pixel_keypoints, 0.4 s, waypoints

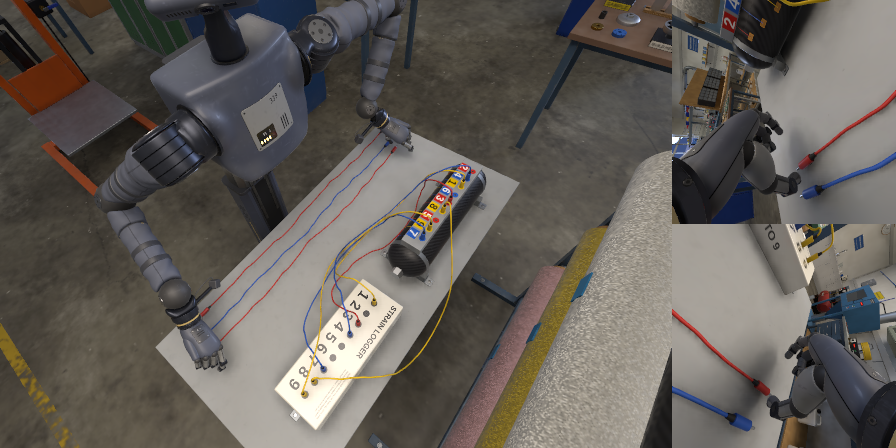R -344 368 919, -18 77 61, 78 49 -39, 44, tips 15 6 120, 15 87 121, 7 44 74, -10 40 66, -22 39 59. L 244 -296 1270, 33 18 93, -81 -45 37, 44, tips 14 -6 120, 15 -87 121, 6 -44 74, -10 -41 66, -21 -39 59. Base. Camera 978, -8 -52 -85

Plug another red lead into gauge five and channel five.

R377659520372687517385705521t499501500m500500500r500500500l500500499 L556370508553384509570395506t499501500i500500500m500500500l499500499 B500500500
